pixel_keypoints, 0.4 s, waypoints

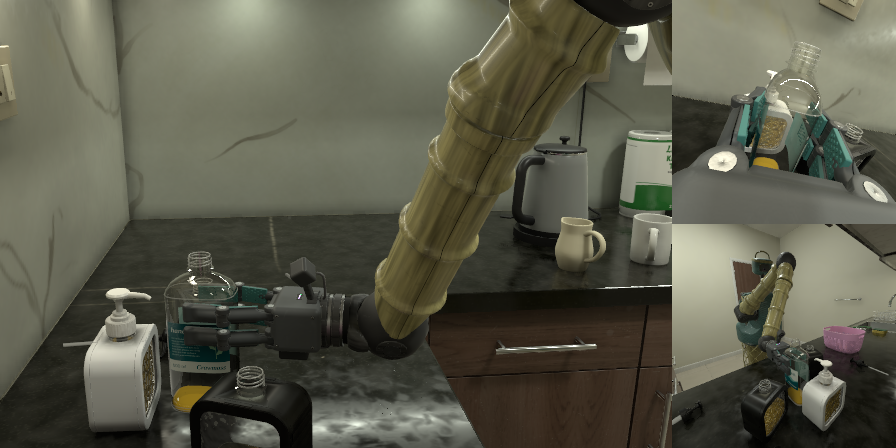R -161 111 821, -100 -4 9, 9 -27 96, 53. Camera 455, 0 -96 -27

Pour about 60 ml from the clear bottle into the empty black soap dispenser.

R465639500357660480381608519
